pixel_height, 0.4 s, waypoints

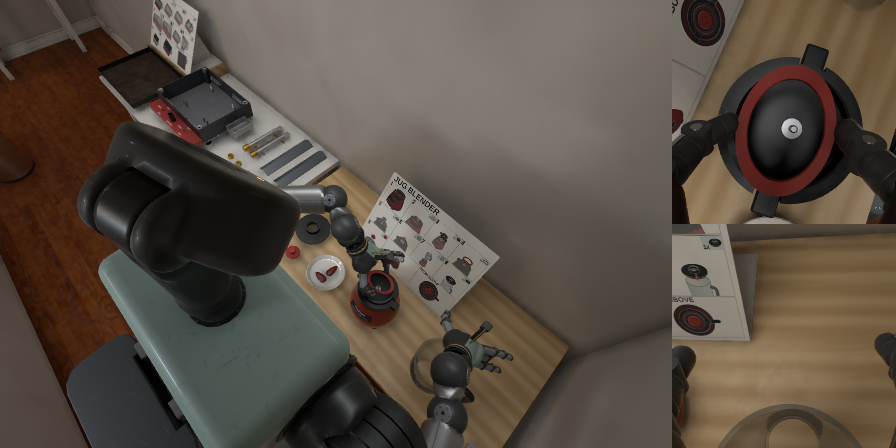R 347 899 235, 50 70 51, 71 0 -70, 119, tips 0 -70 145, 23 100 131, 0 68 147, -23 101 131. L 131 943 402, 46 84 -27, -52 1 -86, 61, tips 0 42 145, 23 -100 131, 0 -37 147, -23 -100 131. Base. Camera 1131, 0 84 54, 100 0 0

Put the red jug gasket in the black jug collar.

R468332232500500500501t500500500i500503497m500500500r500502498 L378282176500500500496t500499500i500500500m500503500r500500500 B500500500
